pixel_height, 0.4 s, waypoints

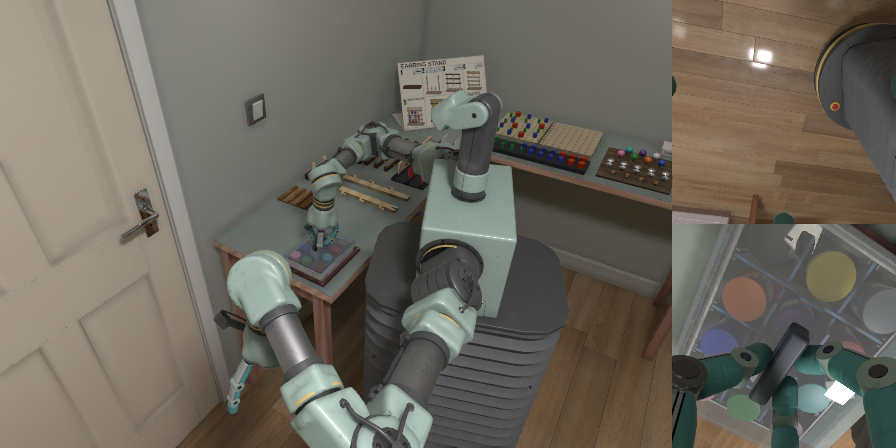R -63 902 1114, -9 99 7, 82 11 -57, 15, tips 0 -17 146, 13 8 145, -12 8 145. L -116 701 493, 0 100 0, -10 0 100, 142, tips 0 82 147, 71 -41 147, -71 -41 147. Base. Camera 966, -1 60 80, 100 2 0

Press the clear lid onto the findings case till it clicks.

R320247046500500500485t500508497i492495496m508495496 L275379265500500500500 B500500500
